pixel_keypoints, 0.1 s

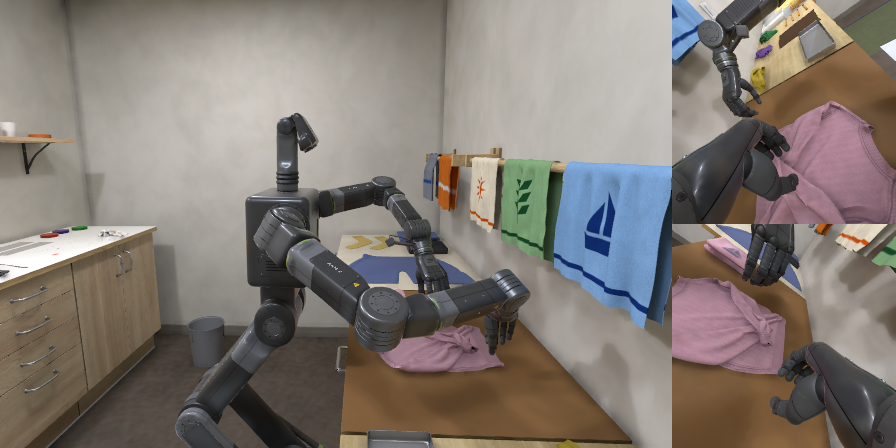R 394 305 1020, 3 97 25, 30 -25 92, 32, tips 15 23 124, 21 70 125, 4 70 125, -13 71 121, -28 73 109. L 275 232 1223, 1 98 20, -26 -19 95, 35, tips 15 -22 124, 21 -71 125, 4 -72 125, -12 -72 121, -28 -74 109. Base. Camera 1390, -1 -98 -18

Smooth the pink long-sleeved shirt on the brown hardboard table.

R657614502655686505654672498t500501500i499501500m500500500r500500500l500501500 L580555510576605512583616504t500500500i500500500m500500500r500500500l500500500 B500500500
